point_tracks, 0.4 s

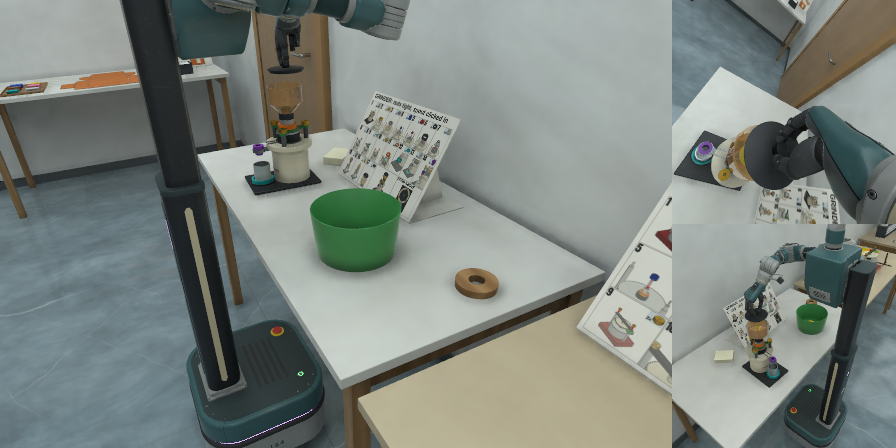R -153 -487 1337, 5 89 46, -24 -44 87, 16, tips 15 31 124, 24 60 126, 6 62 125, -10 42 56, -22 41 51. Base. Camera 1333, -4 -88 -48
0: (279.6, 16.3, 1.282)
1: (284.7, 61.1, 1.321)
2: (282.9, 59.7, 1.352)
3: (0.015, 0.031, 0.124)
4: (0.024, 0.060, 0.126)
5: (0.006, 0.062, 0.125)
6: (-0.010, 0.042, 0.056)
7: (-0.022, 0.041, 0.051)
base: (0.000, 0.000, 0.000)

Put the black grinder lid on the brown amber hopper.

0: (278.9, 25.8, 1.297)
1: (283.7, 69.4, 1.344)
2: (282.5, 68.4, 1.362)
3: (0.016, 0.045, 0.120)
4: (0.022, 0.052, 0.123)
5: (0.005, 0.057, 0.122)
6: (-0.010, 0.041, 0.057)
7: (-0.021, 0.041, 0.051)
